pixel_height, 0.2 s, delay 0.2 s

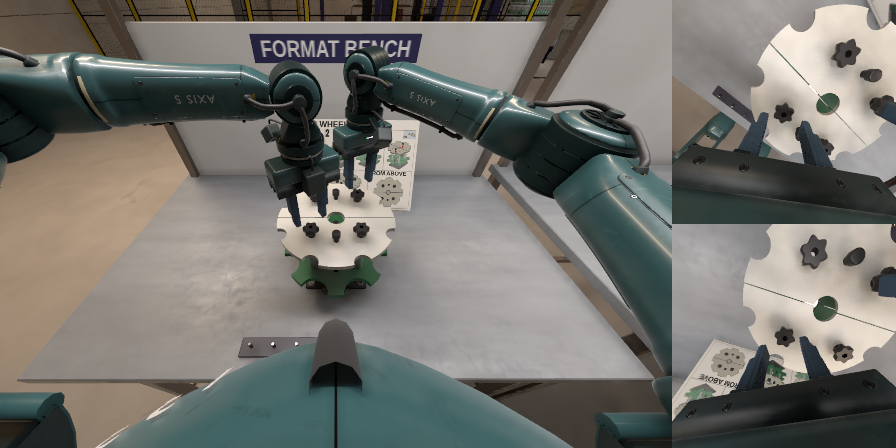R 53 290 437, 1 100 0, -86 1 -51, 43. L -51 292 318, 1 100 0, 86 -1 51, 43. Base. Head 0 45. Camera 543, 0 71 71, 100 0 0

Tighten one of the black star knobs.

R357192215500500501500 L309216244500448500500 B500500500 E500499
